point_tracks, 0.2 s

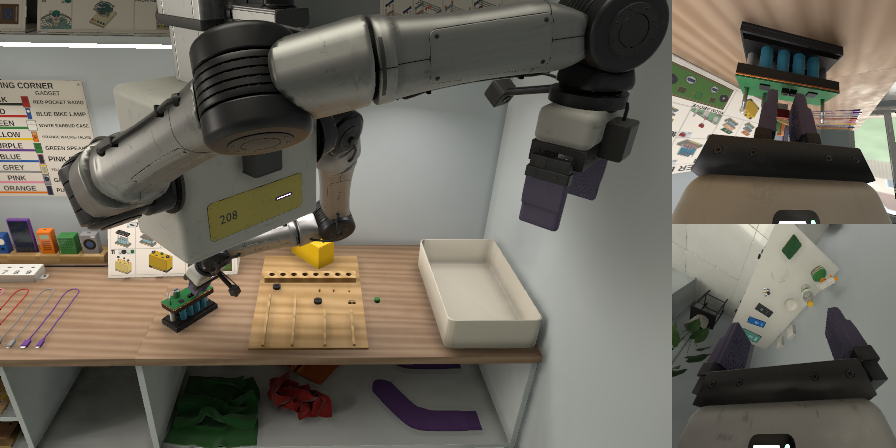R 241 -27 531, -2 88 47, 69 -33 64, 94. L -392 179 1410, -43 63 65, -58 37 -73, 18. Base. Camera 944, 2 -88 -47
0: (589.4, 83.9, 0.474)
1: (537.4, 214.6, 0.494)
2: (580.3, 183.0, 0.567)
10: (208.0, 261.7, 1.331)
11: (191.8, 289.0, 1.396)
12: (202.2, 282.9, 1.424)
base: (0.000, 0.000, 0.000)

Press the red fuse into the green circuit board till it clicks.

0: (589.5, 83.9, 0.475)
1: (537.6, 214.6, 0.494)
2: (580.4, 183.0, 0.568)
10: (204.9, 267.2, 1.332)
11: (191.0, 291.3, 1.405)
12: (196.6, 288.1, 1.420)
